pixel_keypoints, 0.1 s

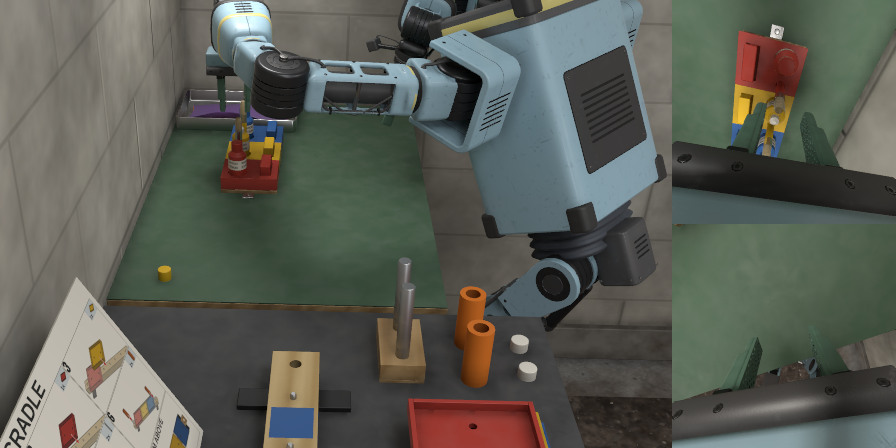R 118 -241 1921, -29 81 51, 15 -49 86, 54. L -214 -252 1853, -4 86 50, -100 -3 -2, 41. Base. Camera 898, 3 -86 -50

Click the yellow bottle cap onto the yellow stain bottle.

R570262500 L395252477382334477411335477 B500500500
